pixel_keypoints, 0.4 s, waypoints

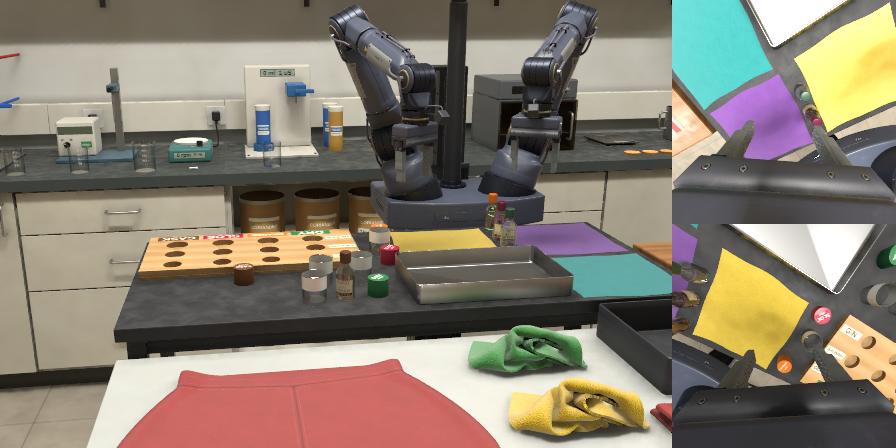R 185 -119 1687, 1 96 28, -74 19 -65, 81. L 478 -139 1716, 1 96 28, -89 -11 44, 82. Base. Camera 550, -1 -96 -28

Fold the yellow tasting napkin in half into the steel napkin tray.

R578353506584422509568433503 L683344504663413509697421499 B500500500
